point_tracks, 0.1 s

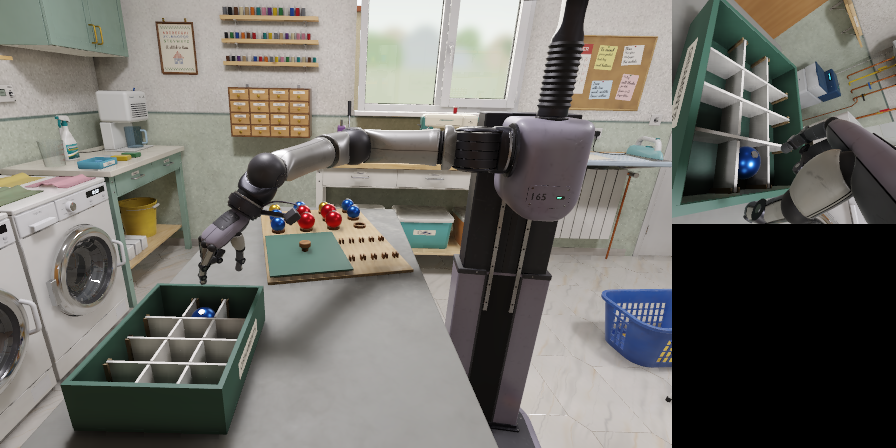R -210 88 678, -15 88 45, -68 23 -69, 40, tips 12 3 105, 13 75 105, 5 36 61, -8 34 54. Base. Camera 1315, 2 -94 -34
0: (221.6, 212.8, 0.624)
1: (234.9, 266.1, 0.698)
2: (205.5, 276.7, 0.657)
3: (0.012, 0.003, 0.105)
4: (0.013, 0.075, 0.105)
5: (0.005, 0.036, 0.061)
6: (-0.008, 0.034, 0.054)
base: (0.000, 0.000, 0.000)

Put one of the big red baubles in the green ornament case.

0: (260.6, 206.6, 0.659)
1: (271.9, 259.4, 0.730)
2: (246.2, 269.6, 0.688)
4: (0.013, 0.076, 0.105)
5: (0.005, 0.037, 0.062)
6: (-0.008, 0.034, 0.056)
